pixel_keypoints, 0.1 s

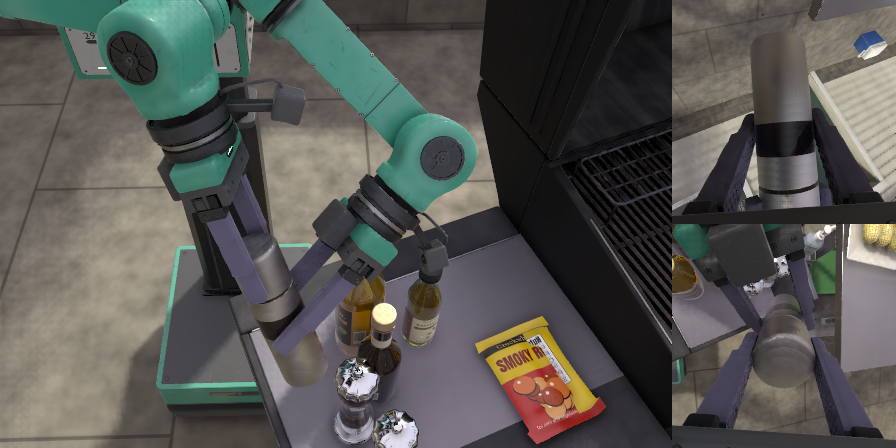R -72 43 607, 29 80 53, -8 57 -81, 49. L -57 100 643, -66 74 16, 30 45 -84, 49. Camera 906, 0 -61 -80

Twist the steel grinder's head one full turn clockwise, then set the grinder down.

R375408500435526510413614487 L523517500450673506437622493
